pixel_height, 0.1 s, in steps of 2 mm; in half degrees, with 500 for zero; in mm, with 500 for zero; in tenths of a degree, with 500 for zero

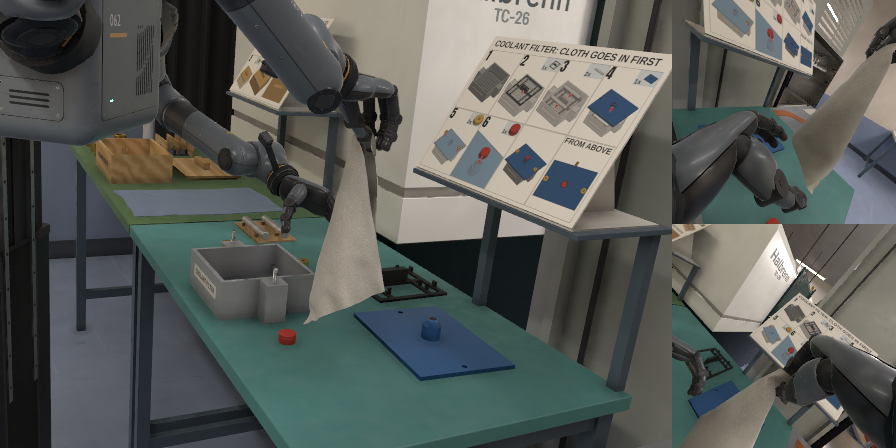R 72 174 1090, 28 91 31, 62 -42 66, 0, tips 15 42 123, 24 51 125, 6 51 125, -13 47 121. L -6 364 1223, 3 50 -87, -100 0 -3, 76, tips 17 0 123, 28 -93 125, 6 -93 124, -17 -93 121. Base. Camera 1366, 3 28 96, 99 -10 0

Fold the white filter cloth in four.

R370139596500500500501t507534482i498477489m500488493r500500500 L311228501500500500499t500500500i500500500m500500500r500500500 B500500500
